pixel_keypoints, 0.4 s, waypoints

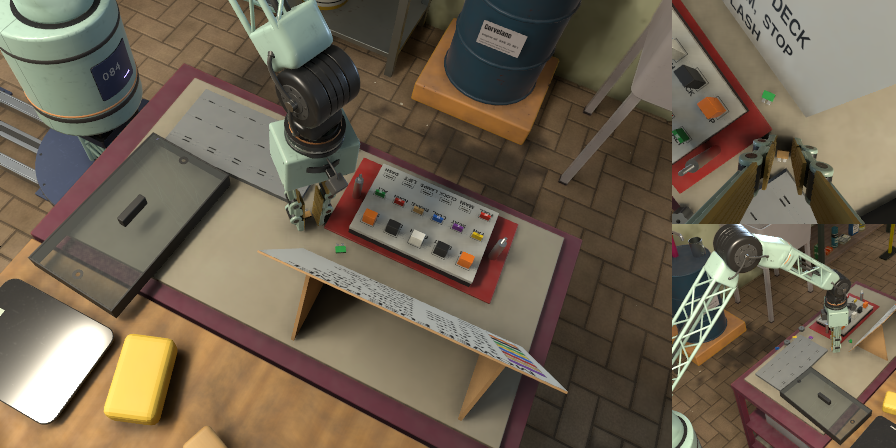R -50 -17 1043, -8 49 87, -93 28 -24, 25. Base. Camera 1800, 8 -49 -87

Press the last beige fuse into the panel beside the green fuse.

R476433503481482502464490504 B500500500
